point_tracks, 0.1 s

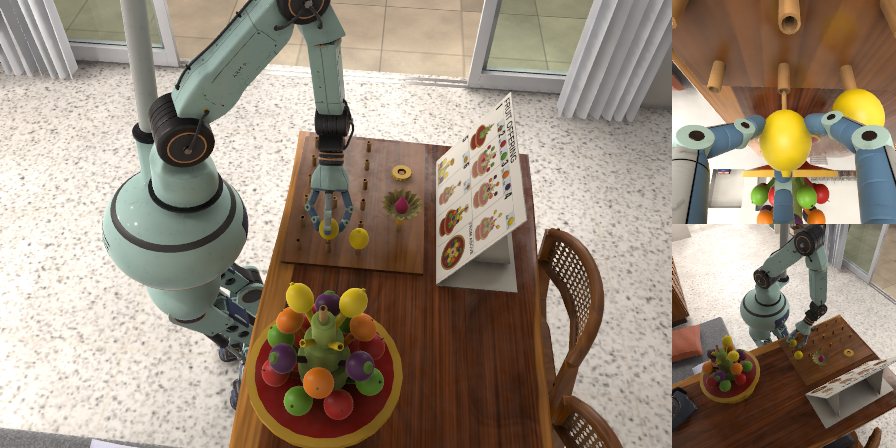R -18 8 1458, -4 98 18, 84 13 -52, 40, tips 0 -27 146, 25 14 146, -26 14 145. Base. Camera 1997, 1 -64 -77
0: (329.4, 176.1, 1.436)
1: (316.9, 224.6, 1.474)
2: (338.2, 228.0, 1.442)
3: (0.000, -0.027, 0.146)
4: (0.025, 0.014, 0.146)
5: (-0.026, 0.014, 0.145)
base: (0.000, 0.000, 0.000)

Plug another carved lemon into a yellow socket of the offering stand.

0: (331.0, 171.4, 1.410)
1: (320.7, 221.2, 1.444)
2: (337.1, 223.9, 1.421)
3: (0.000, -0.012, 0.140)
4: (0.004, 0.003, 0.137)
5: (-0.007, 0.004, 0.138)
